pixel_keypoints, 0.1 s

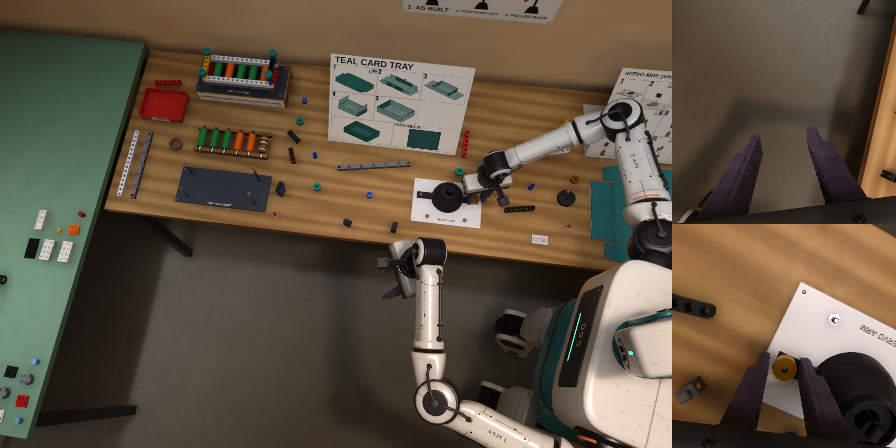R 436 -78 1578, 5 30 95, -99 17 -1, 32. L 126 158 1310, -29 37 88, -27 -91 30, 50. Base. Camera 1524, -4 -30 -95

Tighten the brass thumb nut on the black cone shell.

R647440500644454502632469498 B500500500
